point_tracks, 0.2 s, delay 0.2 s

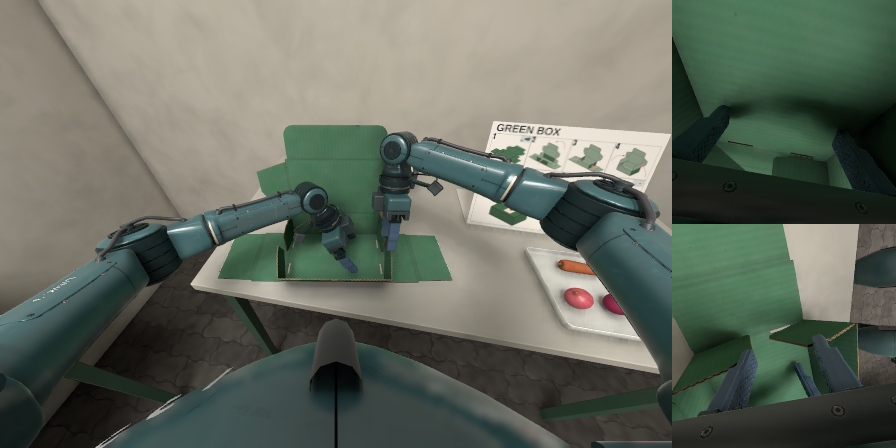R 127 34 544, 0 90 44, 0 44 -90, 58. L 44 74 616, 48 63 61, 2 -71 71, 106. Base. Head 0 45. Camera 504, 0 -71 -70
0: (393.1, 189.6, 0.491)
1: (384.2, 229.6, 0.579)
2: (391.1, 245.7, 0.509)
10: (329.4, 222.2, 0.543)
11: (350.3, 232.9, 0.661)
12: (351.7, 269.2, 0.572)
base: (0.000, 0.000, 0.000)
head: (0.000, 0.785)

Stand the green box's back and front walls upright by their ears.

0: (391.3, 194.1, 0.501)
1: (383.1, 231.7, 0.587)
2: (386.8, 243.5, 0.545)
10: (330.2, 226.8, 0.552)
11: (350.2, 236.6, 0.671)
12: (351.8, 272.9, 0.581)
